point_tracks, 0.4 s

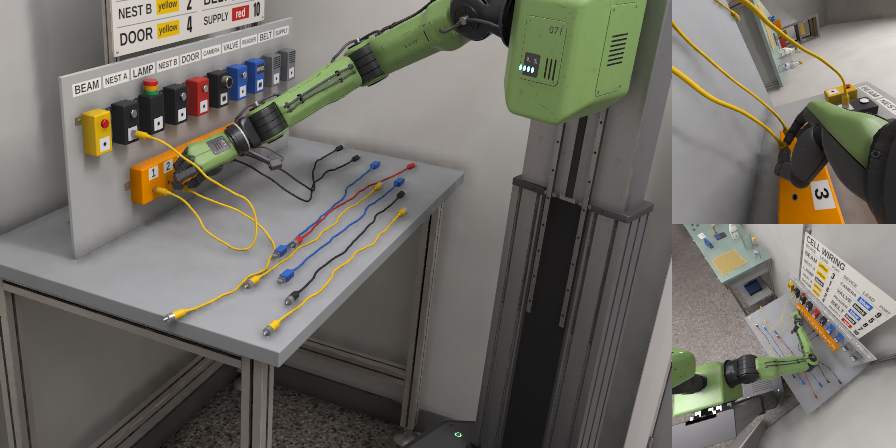R -315 -72 1618, -70 61 37, -42 5 -90, 2, tips 17 36 107, 18 60 108, 7 46 62, -10 44 55. Base. Camera 676, 6 -92 -40
0: (217.3, 149.3, 1.574)
1: (181.9, 187.5, 1.628)
2: (175.3, 187.6, 1.608)
3: (0.017, 0.036, 0.107)
4: (0.018, 0.060, 0.108)
5: (0.007, 0.046, 0.062)
6: (-0.010, 0.044, 0.055)
base: (0.000, 0.000, 0.000)

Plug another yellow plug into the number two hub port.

0: (213.9, 148.3, 1.577)
1: (178.0, 186.8, 1.629)
2: (172.0, 186.7, 1.611)
3: (0.019, 0.045, 0.101)
4: (0.019, 0.051, 0.104)
